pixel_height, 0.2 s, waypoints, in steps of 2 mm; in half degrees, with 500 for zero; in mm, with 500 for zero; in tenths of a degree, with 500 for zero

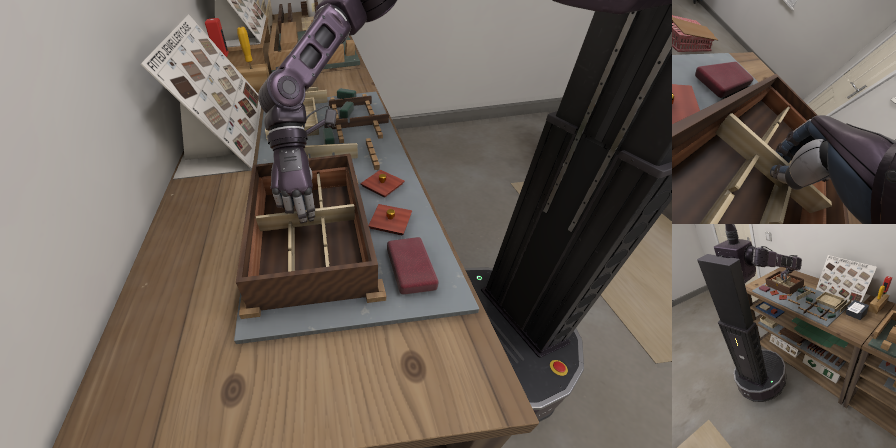R -81 392 454, 0 100 -5, 12 -5 -99, 2, tips 12 30 104, 20 45 105, 6 45 105, -8 35 52, -18 34 47. Base. Camera 1319, -5 68 73, 100 7 0

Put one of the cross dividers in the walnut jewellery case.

R306215463500500500498t501504498i500498499m500498499r500500500l500500500
